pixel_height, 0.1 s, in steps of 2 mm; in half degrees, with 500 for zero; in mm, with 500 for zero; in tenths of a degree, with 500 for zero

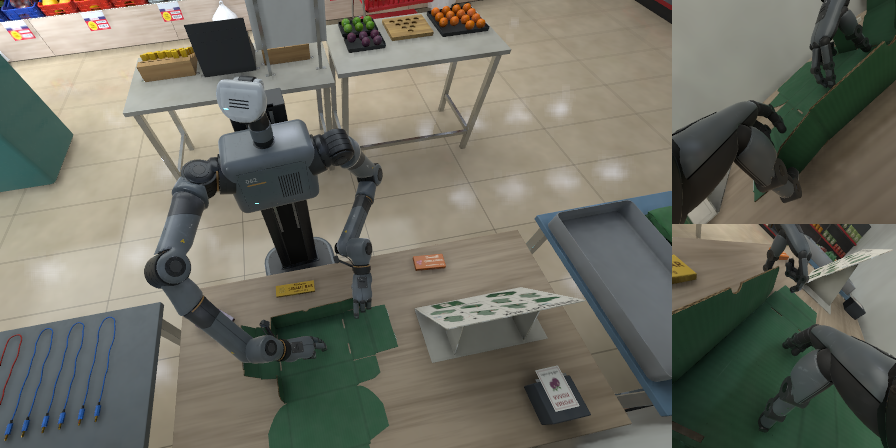R -148 1172 255, 1 100 0, 98 -1 22, 96, tips 17 -13 122, 29 107 123, 6 107 124, -13 40 67. L 41 1155 399, 3 96 -29, -4 29 96, 37, tips 17 -10 114, 27 -82 115, 6 -44 75, -13 -40 67. Base. Camera 1975, -3 83 55, 100 4 0

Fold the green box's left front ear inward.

R305349402t500500501i500500500m500500500r500500500 L358308404499500500501t500500500i500500500m500500500r500500500
